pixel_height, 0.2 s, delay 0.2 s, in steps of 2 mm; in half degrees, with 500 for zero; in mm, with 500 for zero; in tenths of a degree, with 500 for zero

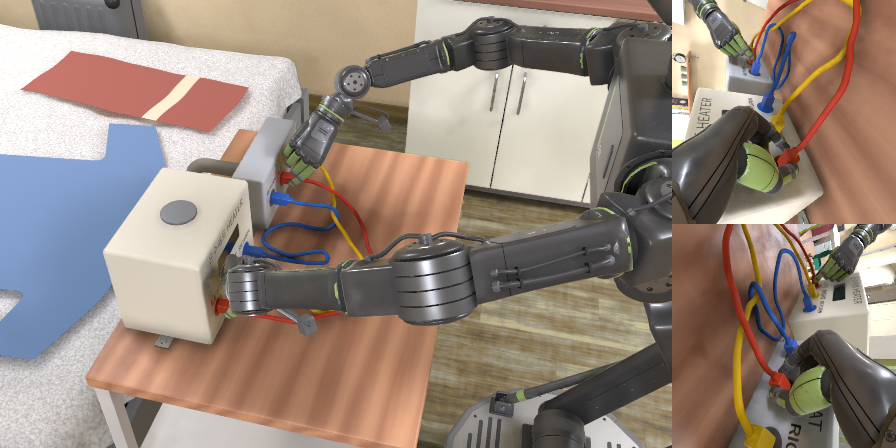R -80 911 1176, -53 84 11, -22 -1 -98, 7, tips 16 32 124, 15 63 125, 7 45 62, -10 43 56, -22 42 51. L -170 911 821, -50 85 15, -27 1 -96, 7, tips 16 -31 124, 16 -63 126, 7 -45 63, -10 -43 56, -22 -42 51. Base. Camera 1809, 0 66 75, 100 0 0

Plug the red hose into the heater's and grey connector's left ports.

R296173451500500500516t500488500i500509500m500500507r500497504l501497504 L234303452500500500516t499510501i500489499m500500506r501503505l500501504
